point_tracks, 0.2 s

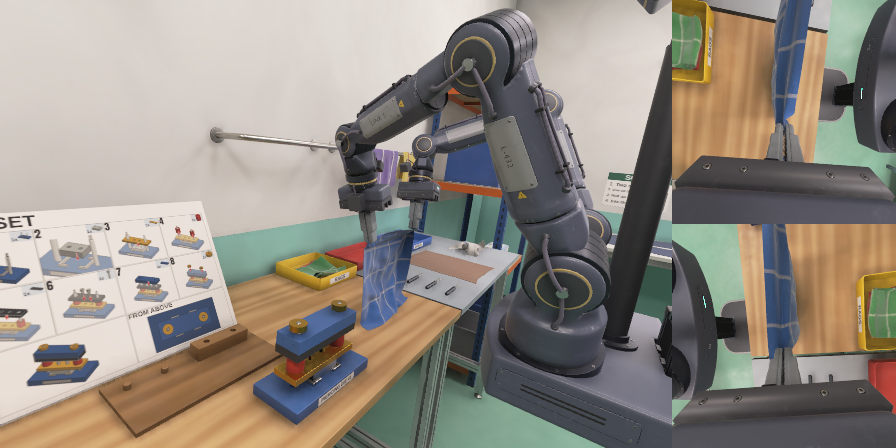R 221 2 986, -15 99 -8, -80 -8 60, 1. L 79 29 799, 16 93 33, 80 7 -59, 2. Base. Camera 406, 9 -97 -20
0: (418.5, 182.5, 0.995)
1: (416.5, 224.1, 0.979)
2: (409.4, 223.5, 0.992)
10: (362.1, 185.3, 0.759)
11: (373.4, 236.1, 0.793)
12: (365.1, 235.2, 0.806)
base: (0.000, 0.000, 0.000)

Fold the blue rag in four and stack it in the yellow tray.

0: (408.7, 187.8, 1.016)
1: (407.5, 228.5, 0.999)
2: (401.1, 228.1, 1.011)
10: (350.4, 192.0, 0.779)
11: (362.8, 241.3, 0.810)
12: (355.6, 240.7, 0.822)
